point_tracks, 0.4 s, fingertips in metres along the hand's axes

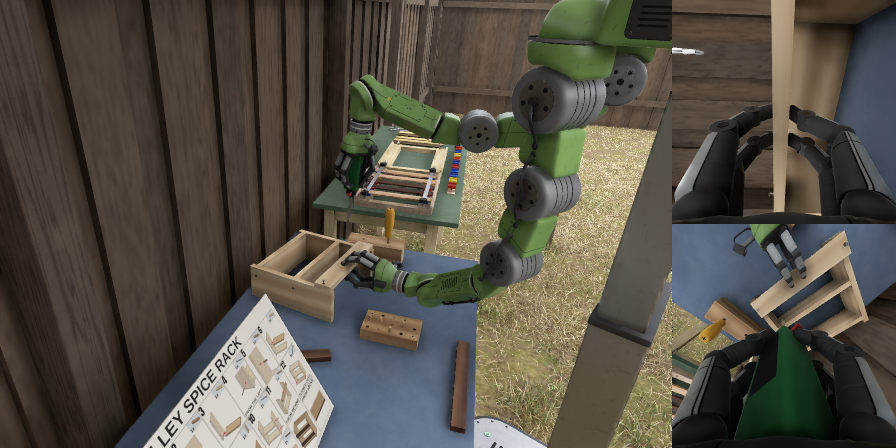R 48 -121 1306, -12 88 45, -87 13 -47, 18, tips 20 -16 145, 18 18 145, -18 18 146, -18 -18 145. L 35 123 1327, -88 -23 42, -2 90 43, 8, tips 18 8 145, 18 -15 146, -18 -15 146, -18 8 144. Base. Camera 790, 3 -90 -43
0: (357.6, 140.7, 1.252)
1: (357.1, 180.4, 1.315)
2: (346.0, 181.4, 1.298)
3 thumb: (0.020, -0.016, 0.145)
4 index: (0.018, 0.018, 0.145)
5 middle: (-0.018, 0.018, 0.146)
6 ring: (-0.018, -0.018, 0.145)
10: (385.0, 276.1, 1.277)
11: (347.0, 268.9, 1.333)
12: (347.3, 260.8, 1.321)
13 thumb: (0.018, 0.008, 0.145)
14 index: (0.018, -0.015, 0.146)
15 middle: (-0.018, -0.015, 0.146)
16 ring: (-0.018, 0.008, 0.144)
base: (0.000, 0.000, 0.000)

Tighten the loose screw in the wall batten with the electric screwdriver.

0: (357.1, 140.6, 1.252)
1: (354.5, 180.4, 1.312)
2: (347.9, 181.1, 1.301)
3 thumb: (0.019, 0.012, 0.129)
4 index: (0.018, -0.023, 0.120)
5 middle: (-0.018, -0.024, 0.120)
6 ring: (-0.018, 0.023, 0.120)
10: (393.1, 274.0, 1.296)
11: (355.4, 266.4, 1.352)
12: (355.6, 260.6, 1.344)
13 thumb: (0.018, -0.022, 0.123)
14 index: (0.018, 0.032, 0.113)
15 middle: (-0.017, 0.032, 0.113)
16 ring: (-0.017, -0.030, 0.115)
base: (0.005, 0.027, 0.002)
